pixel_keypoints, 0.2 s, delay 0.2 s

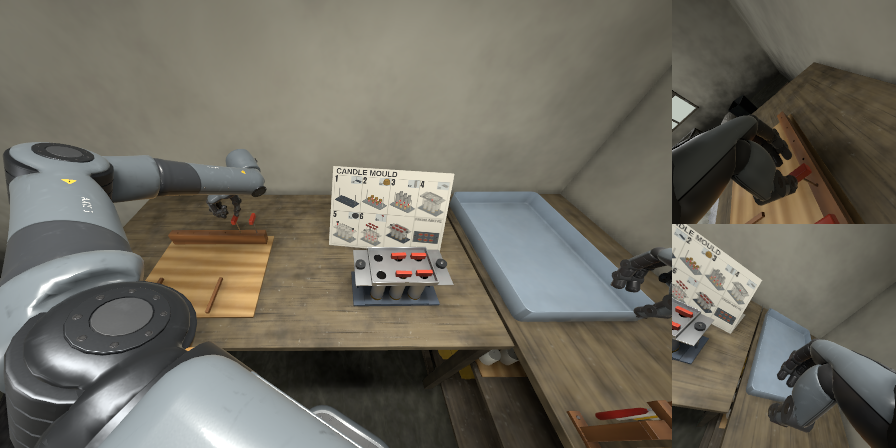R 499 120 372, 1 72 69, 33 -65 68, 34, tips 17 22 123, 26 72 125, 6 72 124, -13 40 66. L -366 -39 775, 0 71 70, 100 0 0, 22, tips 16 -27 123, 25 -66 125, 6 -66 124, -13 -40 66. Base. Head 27 45. Camera 682, 0 -71 -70

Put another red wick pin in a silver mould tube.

R871537500808631495787584504t500499500i500500500r500499500 L385444519402486517393486517t500500500i500500500m500500500r500500500 B500500500
